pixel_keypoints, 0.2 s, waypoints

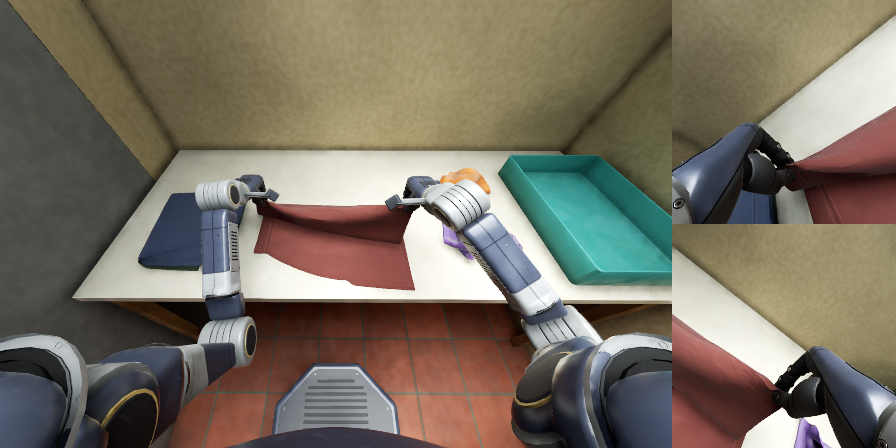R 195 -50 620, 0 41 91, 1 -91 41, 0, tips 17 38 125, 21 53 126, 8 51 126, -13 47 121, -28 48 109. L -232 -74 718, 1 42 91, -1 91 -42, 1, tips 14 -37 125, 22 -52 126, 5 -54 127, -12 -47 122, -28 -49 109. Base. Head 0 52. Camera 620, 0 -62 -79

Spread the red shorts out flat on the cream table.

R586410493571457494571448494t503541477i497475488m496488493r500501500l500500500 L413420498426458501427453495t506458478i496525488m500514492r500500500l500499500
